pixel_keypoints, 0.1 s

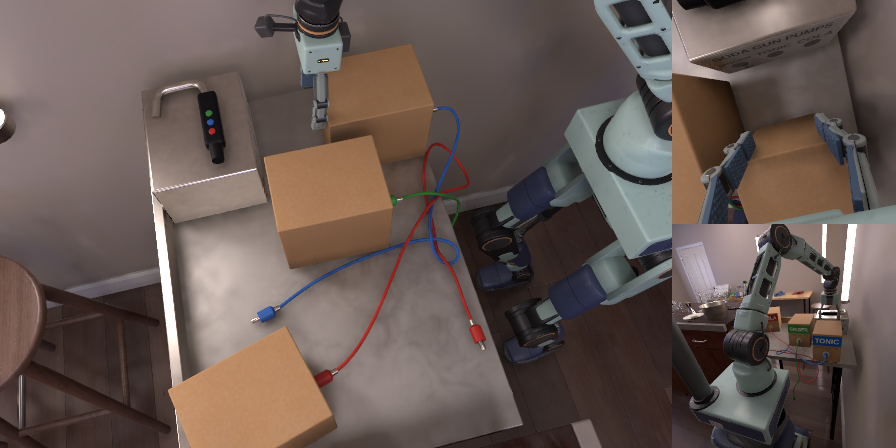R -41 -224 1032, -7 45 89, -22 -88 42, 85. Base. Camera 1853, -4 -43 -90

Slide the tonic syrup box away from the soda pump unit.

R492235501496343499483272502 B500500500
